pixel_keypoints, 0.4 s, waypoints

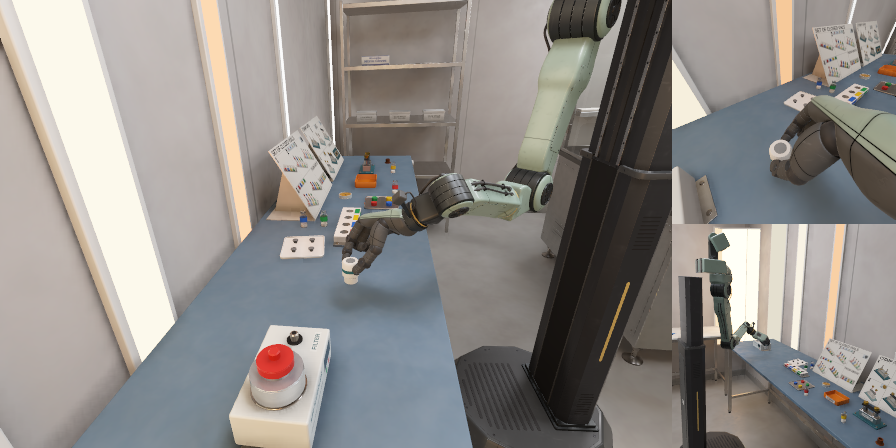R 38 86 800, -52 85 11, -41 -37 83, 19, tips 19 30 148, 20 83 150, 8 54 76, -14 52 68. Base. Camera 532, -4 -91 -41

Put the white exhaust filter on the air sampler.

R507504364485591347477584330t501513497i502488497m500499501r500499500 B500500500
